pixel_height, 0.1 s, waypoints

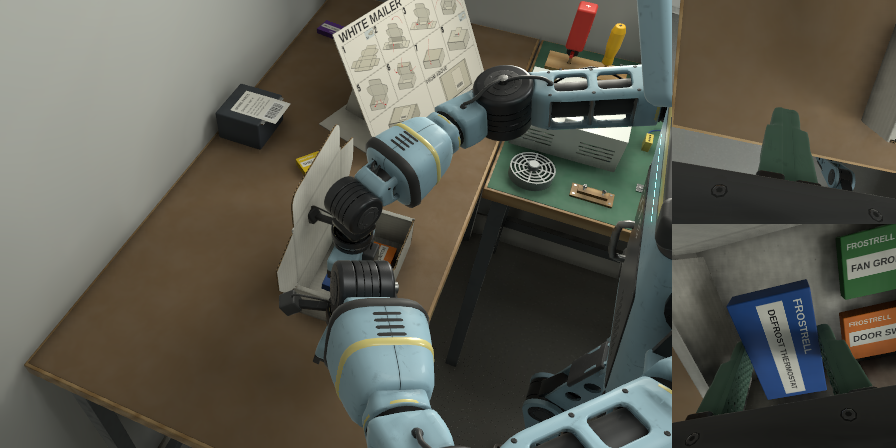R 36 959 677, 1 100 0, 37 0 93, 53. L 5 869 473, -16 99 7, 38 0 93, 0. Base. Camera 1015, 1 76 65, 100 -1 0

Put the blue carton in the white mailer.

R349291024501501501494 L333357147500500501501 B500500500
